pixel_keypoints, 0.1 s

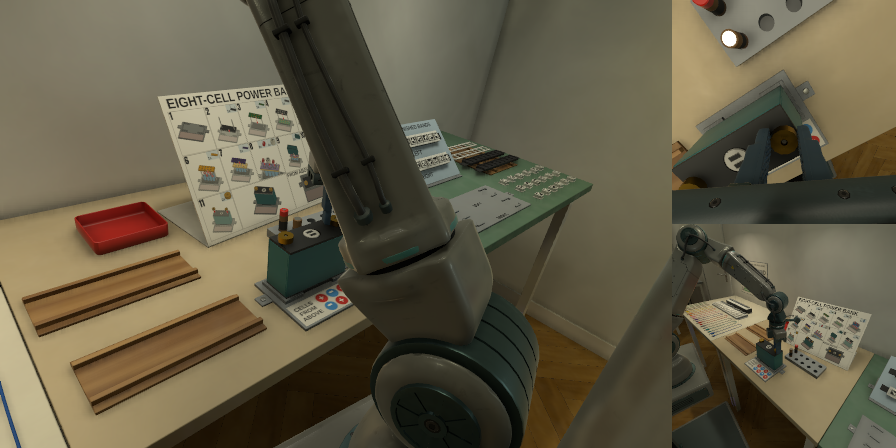R 0 -13 773, -12 87 48, 95 -4 30, 25. Camera 1282, 12 -87 -48

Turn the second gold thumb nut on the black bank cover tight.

R507395501493488507505489494
